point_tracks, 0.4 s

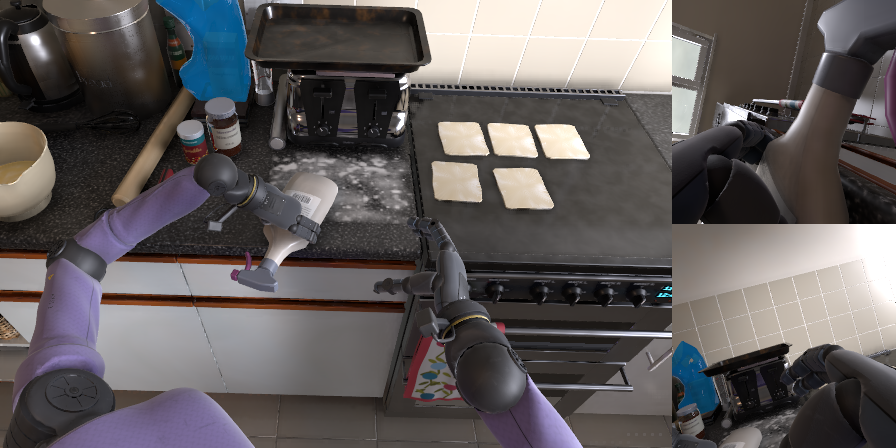R 89 45 655, -68 -18 71, 53 -79 31, 83, tips 17 -11 104, 26 92 107, 7 92 107. L -90 5 938, 14 23 96, -93 -31 21, 83, tips 20 12 104, 26 -92 106, 7 -92 106. Camera 747, 2 -66 -75
0: (478.1, 278.8, 0.570)
1: (381.3, 286.7, 0.639)
2: (417.8, 226.1, 0.671)
3: (0.017, -0.011, 0.104)
4: (0.026, 0.092, 0.107)
5: (0.007, 0.092, 0.107)
10: (273.1, 209.8, 0.823)
11: (265.8, 217.3, 0.949)
12: (313.1, 233.8, 0.927)
13: (0.020, 0.012, 0.104)
14: (0.026, -0.092, 0.106)
15: (0.007, -0.092, 0.106)

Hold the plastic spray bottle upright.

0: (477.8, 279.0, 0.569)
1: (380.9, 286.8, 0.639)
2: (417.7, 226.1, 0.670)
10: (289.7, 185.1, 0.800)
11: (275.0, 210.3, 0.916)
12: (321.0, 222.5, 0.901)
13: (0.015, -0.022, 0.106)
14: (0.026, -0.051, 0.102)
15: (0.007, -0.065, 0.106)
